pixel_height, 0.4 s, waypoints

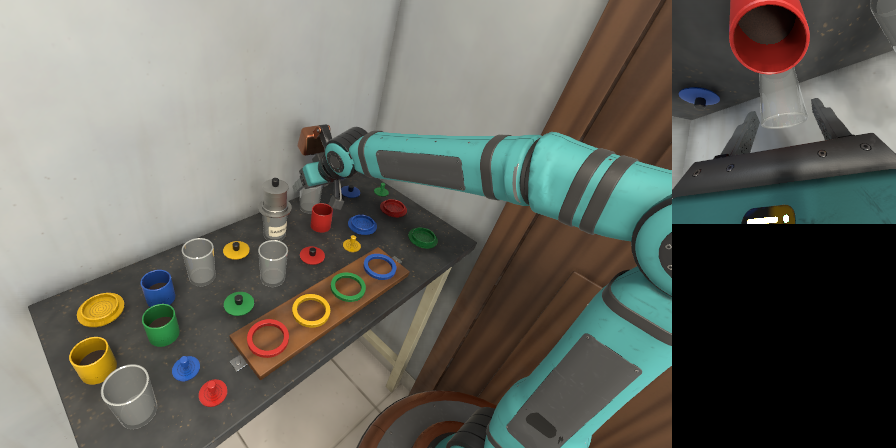R -1 536 802, -33 76 55, -86 0 -51, 74. Camera 613, 7 63 77, 99 -12 0

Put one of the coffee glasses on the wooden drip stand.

R310184076500500500460
